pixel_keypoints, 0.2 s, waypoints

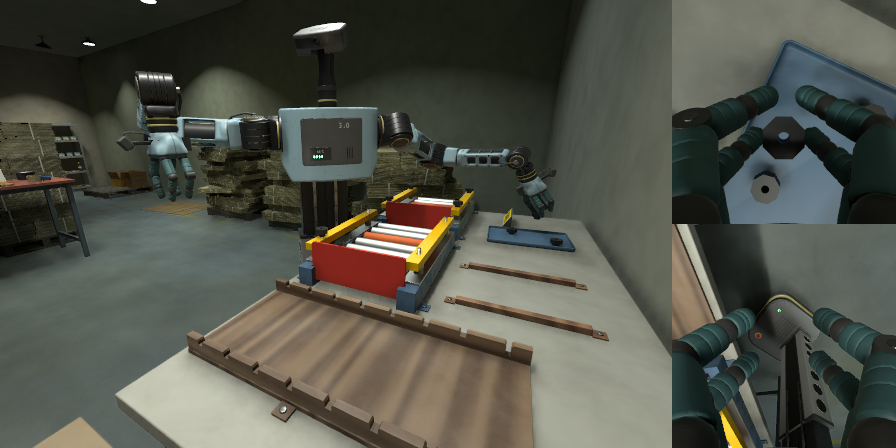R -374 -73 699, 3 96 28, -78 -16 61, 39, tips 19 -28 131, 19 28 131, -19 28 131, -19 -28 131. L 760 -51 1110, 52 83 21, -6 28 -96, 11, tips 19 15 129, 19 -12 128, -19 -23 131, -19 23 131. Base. Camera 379, -3 -96 -28

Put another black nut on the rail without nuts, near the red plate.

R330372500344454503334450497t500500500i500500500m500500500r500499500 L688416462704461458697457469t500503502i500492503m500504500r500496500
